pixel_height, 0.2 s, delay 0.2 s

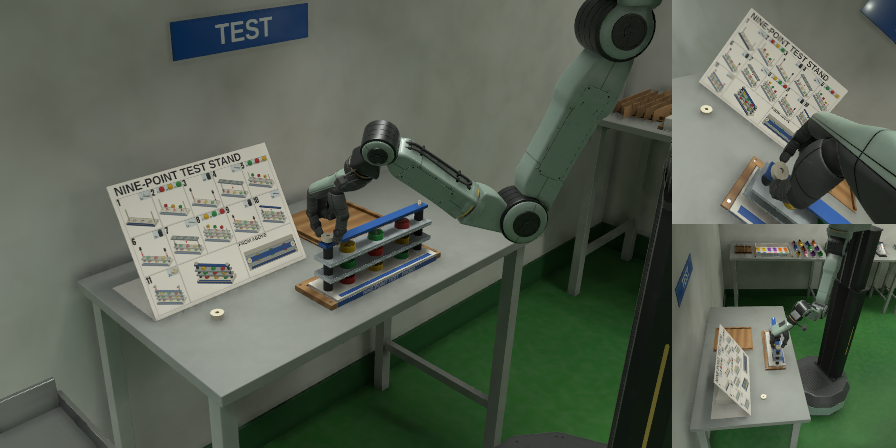R -14 704 1441, 0 100 0, -71 0 70, 16, tips 19 32 149, 22 82 150, 8 53 84, -14 50 75. Base. Camera 863, 0 43 90, 100 0 0

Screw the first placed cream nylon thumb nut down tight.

R327232159500500500485t482511500i516490500m500500500r500500500 B500500500
